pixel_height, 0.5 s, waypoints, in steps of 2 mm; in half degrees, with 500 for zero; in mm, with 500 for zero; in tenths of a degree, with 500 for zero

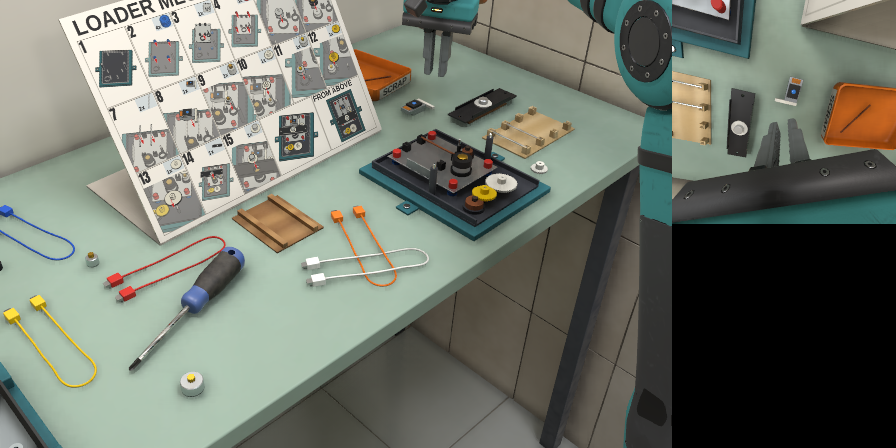R 163 541 1139, 0 100 1, -93 0 37, 13. Base. Camera 1460, 0 61 80, 100 0 0

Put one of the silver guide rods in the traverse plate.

R483090459500426500500 B500500500
